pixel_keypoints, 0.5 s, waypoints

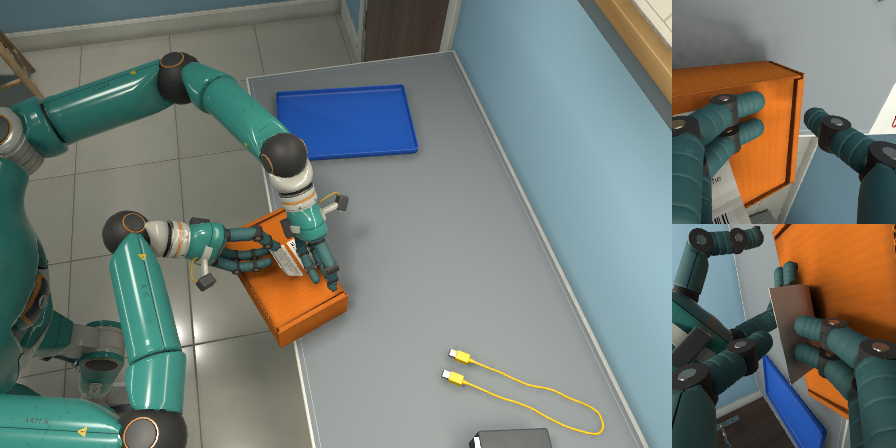R -120 47 1002, 83 13 54, -51 56 65, 16, tips 0 -17 146, 12 16 147, -12 16 147. L -18 94 1017, 27 87 42, 43 28 -86, 29, tips 0 24 145, 12 -22 146, -12 -23 147. Base. Camera 991, 1 -56 -83

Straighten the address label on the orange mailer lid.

R374512513444524509436537506t500500500i500500500m500500500 L482489515504588509491568519t500500500i500486503m500490502 B500500500
